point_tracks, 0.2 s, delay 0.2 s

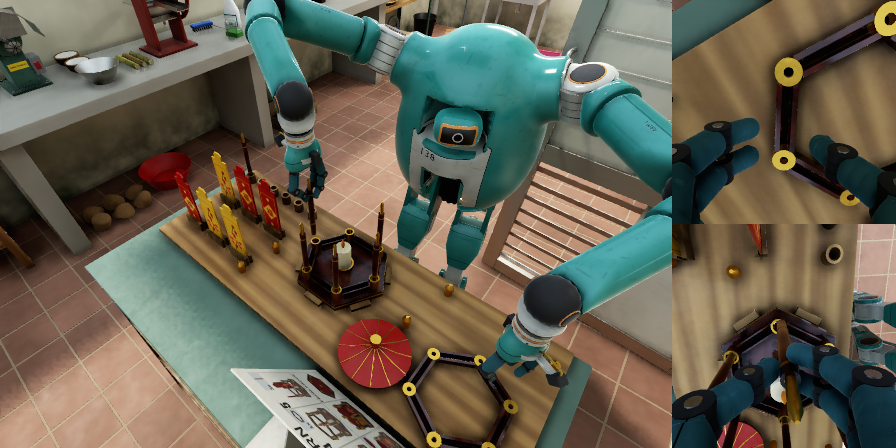R -63 -71 865, 6 67 74, 65 -59 48, 4, tips 0 -11 146, 12 10 147, -12 11 147. L 315 274 698, 3 71 71, -94 25 -21, 36, tips 0 27 145, 12 -26 147, -12 -26 147. Base. Camera 776, -2 -71 -70
0: (301.1, 150.1, 0.776)
1: (304.1, 195.1, 0.859)
2: (311.2, 189.4, 0.871)
3: (0.000, -0.011, 0.146)
4: (0.012, 0.010, 0.147)
5: (-0.012, 0.011, 0.147)
10: (524.2, 337.9, 0.614)
11: (490.2, 374.4, 0.692)
12: (515.7, 364.3, 0.704)
13: (0.000, 0.027, 0.145)
14: (0.012, -0.026, 0.147)
15: (-0.012, -0.026, 0.147)
base: (0.000, 0.000, 0.000)

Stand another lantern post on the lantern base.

0: (302.3, 152.5, 0.775)
1: (305.9, 197.0, 0.859)
2: (311.8, 192.2, 0.868)
3: (0.000, -0.008, 0.145)
4: (0.012, 0.008, 0.146)
5: (-0.012, 0.008, 0.146)
10: (523.7, 337.6, 0.615)
11: (490.0, 374.0, 0.694)
12: (515.2, 364.0, 0.705)
13: (0.000, 0.027, 0.146)
15: (-0.012, -0.026, 0.146)
